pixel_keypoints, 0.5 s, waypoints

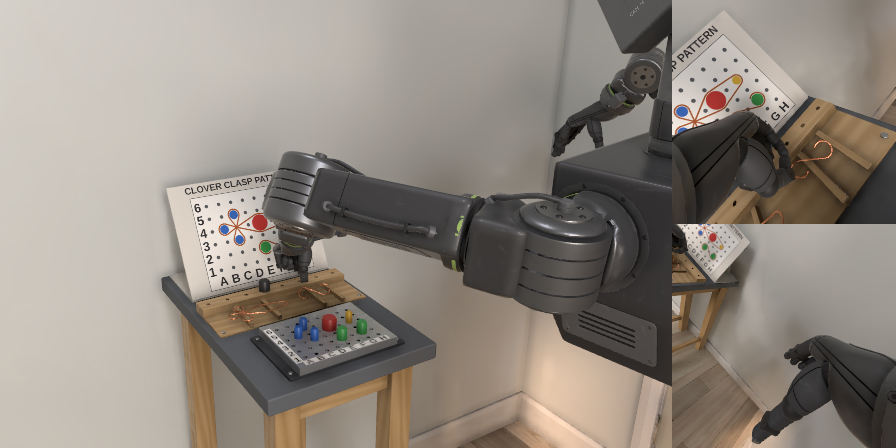R 476 -132 1329, -1 94 35, -67 -27 69, 81, tips 13 -10 103, 18 89 104, 3 90 105, -11 90 102, -24 88 86. L -64 107 1297, 8 91 40, 28 36 -89, 0, tips 14 -35 90, 16 -44 91, 5 -37 57, -9 -34 51, -18 -34 46. Base. Camera 1378, 1 -93 -35

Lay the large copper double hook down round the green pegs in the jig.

R748307500764406500717391500 L459504506466593505464586505t500504500i499496500m500499504r500500504l500501503 B500500500
